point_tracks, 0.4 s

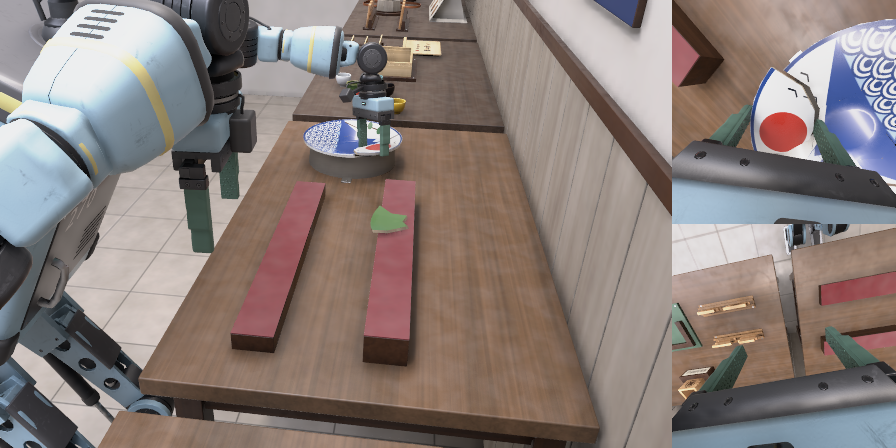R -129 -13 666, -2 87 49, 7 -49 87, 110. L 89 -183 1469, 3 95 32, -49 -26 83, 85. Base. Camera 625, 2 -87 -49
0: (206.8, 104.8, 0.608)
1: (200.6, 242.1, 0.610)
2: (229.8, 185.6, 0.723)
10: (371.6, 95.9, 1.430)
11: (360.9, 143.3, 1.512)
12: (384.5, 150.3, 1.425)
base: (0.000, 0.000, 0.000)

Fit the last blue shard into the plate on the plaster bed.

0: (206.7, 104.8, 0.608)
1: (200.4, 242.2, 0.610)
2: (229.7, 185.6, 0.723)
10: (371.2, 98.9, 1.433)
11: (359.3, 145.4, 1.522)
12: (386.2, 153.7, 1.422)
